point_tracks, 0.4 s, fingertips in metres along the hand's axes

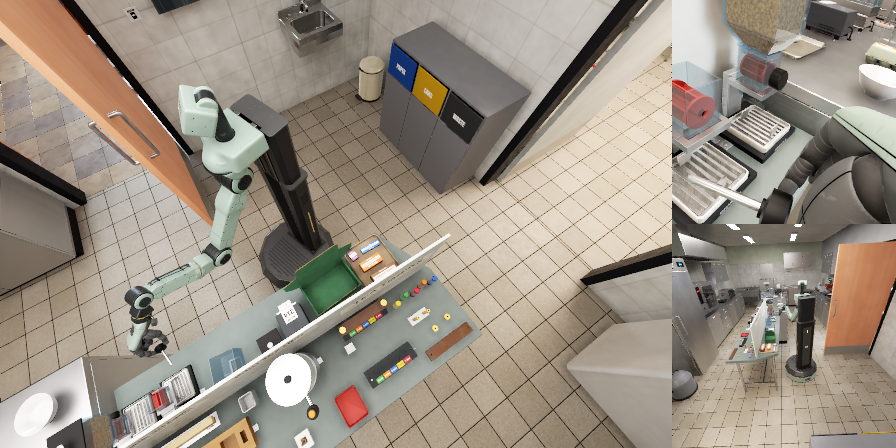R -733 509 1117, 30 64 71, -69 66 -30, 21, tips 20 28 149, 20 84 150, 8 54 76, -14 52 67. Base. Camera 1353, -4 -42 -91
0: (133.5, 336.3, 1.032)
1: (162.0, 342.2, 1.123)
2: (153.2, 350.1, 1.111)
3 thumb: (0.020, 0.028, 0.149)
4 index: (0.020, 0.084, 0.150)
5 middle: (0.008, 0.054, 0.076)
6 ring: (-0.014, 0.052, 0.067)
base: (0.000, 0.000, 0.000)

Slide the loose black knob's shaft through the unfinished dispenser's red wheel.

0: (121.8, 346.2, 1.010)
1: (148.3, 354.5, 1.098)
2: (142.0, 358.3, 1.093)
3 thumb: (0.021, 0.040, 0.146)
4 index: (0.021, 0.072, 0.147)
5 middle: (0.008, 0.053, 0.076)
